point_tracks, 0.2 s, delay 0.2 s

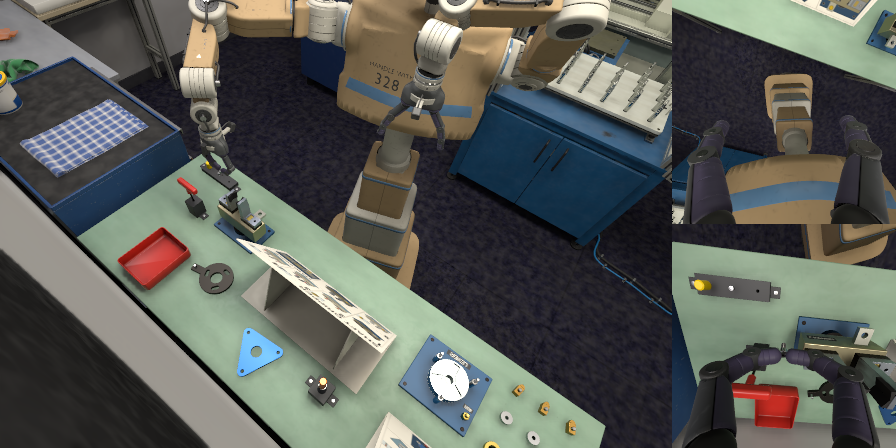R -356 -164 1122, -7 58 81, 82 49 -28, 4, tips 0 -11 130, 0 10 131. L 182 -211 877, -6 57 82, -95 -29 13, 126, tips 0 75 146, 0 -74 147. Base. Camera 1004, 6 -57 -82
0: (212.4, 140.8, 1.024)
1: (217.6, 168.5, 1.125)
2: (223.2, 172.0, 1.118)
3: (0.000, -0.011, 0.130)
4: (0.000, 0.010, 0.131)
10: (422.6, 93.4, 0.778)
11: (380.9, 128.5, 0.887)
12: (439.7, 143.9, 0.867)
13: (0.000, 0.075, 0.146)
14: (0.000, -0.074, 0.147)
base: (0.000, 0.000, 0.000)

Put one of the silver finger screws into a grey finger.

0: (212.5, 153.0, 0.998)
1: (217.0, 182.6, 1.094)
2: (223.8, 181.7, 1.098)
3: (0.000, -0.003, 0.125)
4: (0.000, -0.003, 0.123)
10: (422.6, 93.4, 0.779)
11: (380.9, 128.5, 0.887)
12: (439.7, 143.8, 0.867)
